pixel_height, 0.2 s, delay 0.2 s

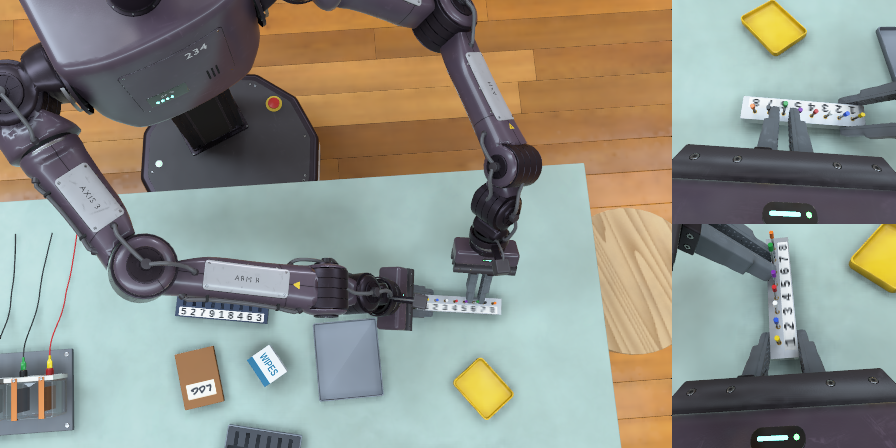R 180 1312 59, 66 75 -4, -5 0 -100, 30. L 271 1288 71, -4 72 -69, -100 0 6, 10. Base. Camera 1332, 1 99 16, 100 -1 0

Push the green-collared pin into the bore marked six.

R425302020500500499472 L475295047500500500498 B500500500
